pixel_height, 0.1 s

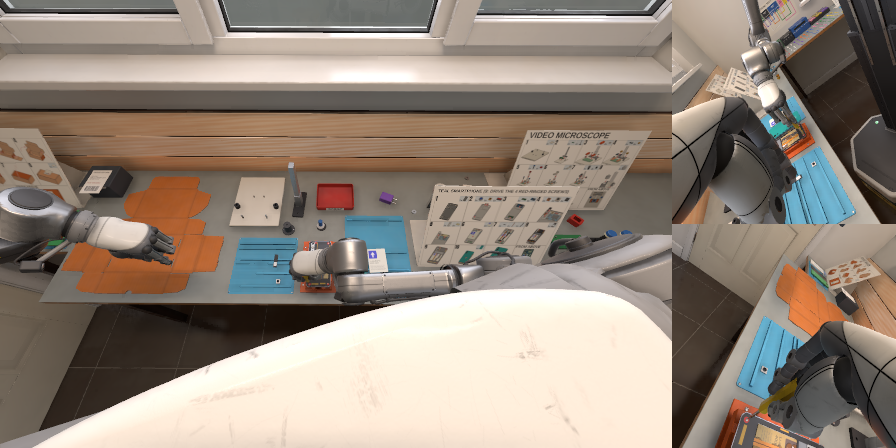R -88 716 232, -6 100 8, -99 -7 15, 4, tips 17 38 133, 26 59 135, 8 58 135, -11 38 70. L -407 556 220, 17 98 0, -98 17 0, 0, tips 23 -48 87, 19 -52 135, 6 -47 80, -11 -44 71. Base. Head -18 60. Camera 828, 0 87 50, 100 0 0

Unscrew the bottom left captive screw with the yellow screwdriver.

R306275110498444500496t503517494i498491496m499490495r500500500 L164259273500500500500t500500500i499500500m500500500r500500500 B500500500 E501500
